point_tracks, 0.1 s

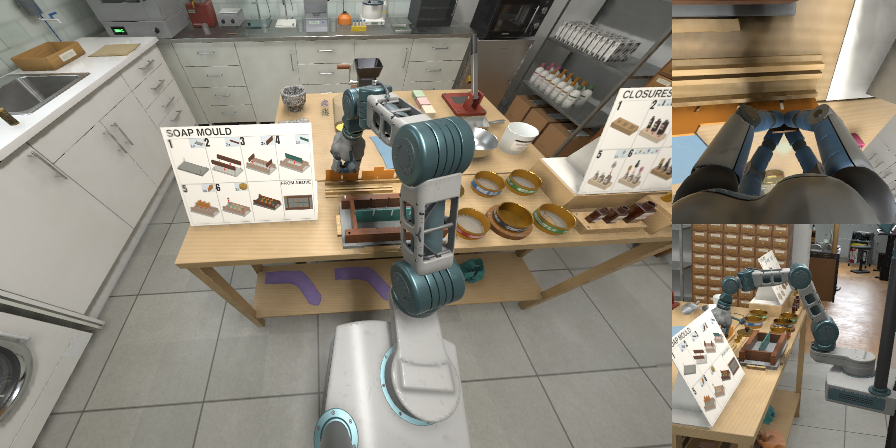R 25 -201 799, -13 39 91, -72 -67 18, 6, tips 0 -12 157, 12 0 156, 0 14 156, -14 0 157. Base. Camera 605, 0 -60 -80
0: (348.3, 142.4, 0.689)
1: (344.8, 168.8, 0.796)
2: (339.5, 164.2, 0.801)
3: (0.000, -0.012, 0.157)
4: (0.012, 0.000, 0.156)
5: (0.000, 0.014, 0.156)
6: (-0.014, 0.000, 0.157)
base: (0.000, 0.000, 0.000)

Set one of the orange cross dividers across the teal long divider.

0: (348.9, 135.0, 0.668)
1: (344.6, 162.6, 0.776)
2: (340.4, 159.0, 0.780)
3: (0.000, 0.000, 0.151)
4: (-0.004, 0.000, 0.147)
5: (0.000, -0.003, 0.147)
6: (0.005, 0.000, 0.146)
